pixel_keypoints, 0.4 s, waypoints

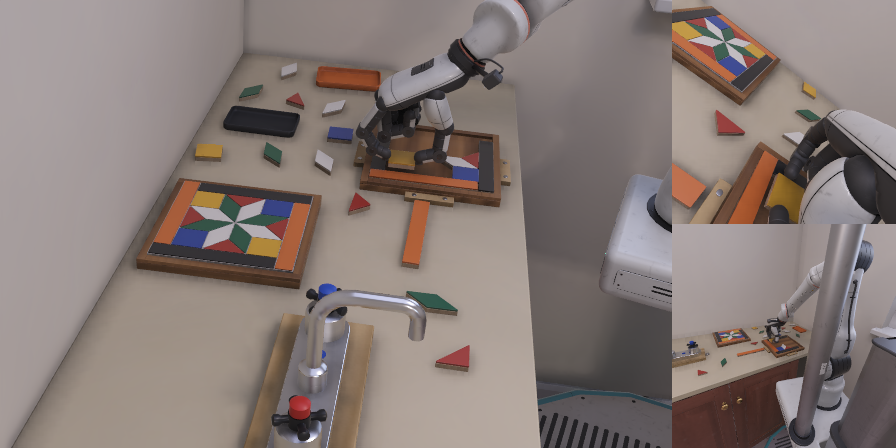R 111 -104 1547, -7 84 54, -99 -13 8, 21, tips 24 38 155, 24 96 156, 9 64 89, -14 60 80, -31 59 73. Base. Camera 768, 7 -84 -54

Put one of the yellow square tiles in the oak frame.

R572313502572412502557409501t501513495i502488495m500499500r500500500l501500501 B500500500
